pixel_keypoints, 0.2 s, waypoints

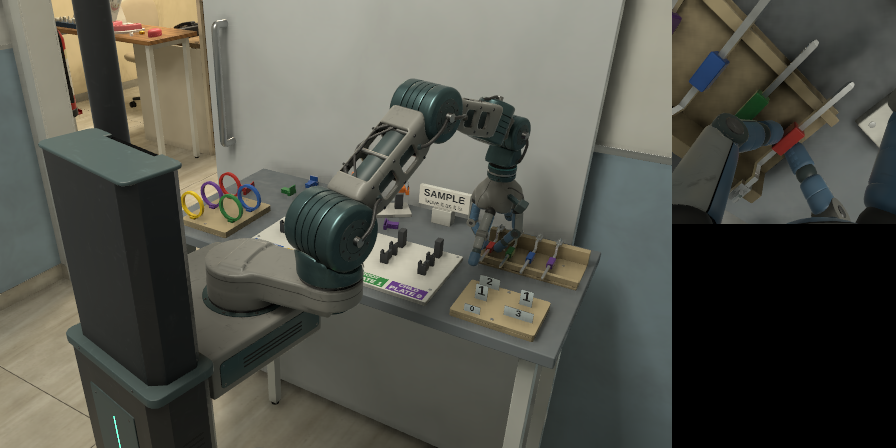R 348 42 1367, -1 89 45, -85 -24 46, 10, tips 0 -15 158, 124 0 138, 0 14 158, -124 0 138. Base. Camera 682, 1 -89 -45

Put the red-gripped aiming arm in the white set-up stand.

R660454500658528502649525498t500509495i498500502m500486492r501500500 B500500500
